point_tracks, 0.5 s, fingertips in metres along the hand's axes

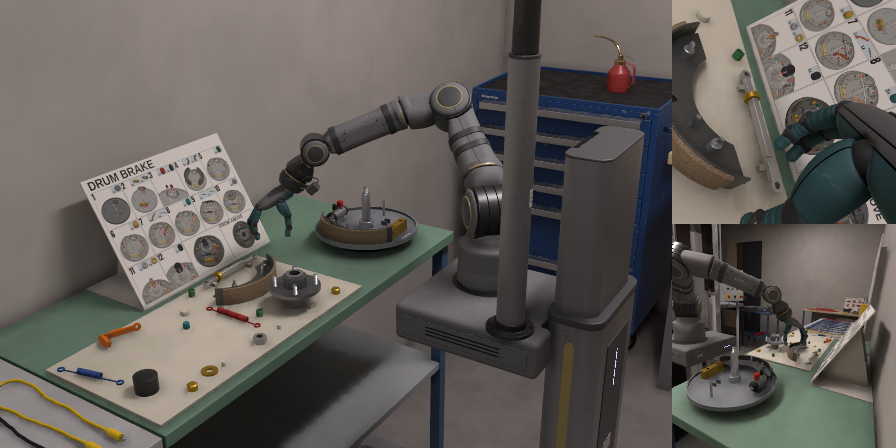R -145 21 1866, 4 93 37, -100 6 -6, 55, tips 12 5 104, 20 73 105, 5 73 105. Base. Camera 1689, -3 -92 -38
0: (267.7, 182.3, 1.821)
1: (287.8, 231.1, 1.868)
2: (254.6, 233.2, 1.864)
3 thumb: (0.012, 0.005, 0.104)
4 index: (0.020, 0.073, 0.105)
5 middle: (0.005, 0.073, 0.105)
base: (0.000, 0.000, 0.000)

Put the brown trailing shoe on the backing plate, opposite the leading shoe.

0: (247.1, 199.1, 1.747)
1: (266.6, 252.6, 1.779)
2: (235.6, 248.3, 1.806)
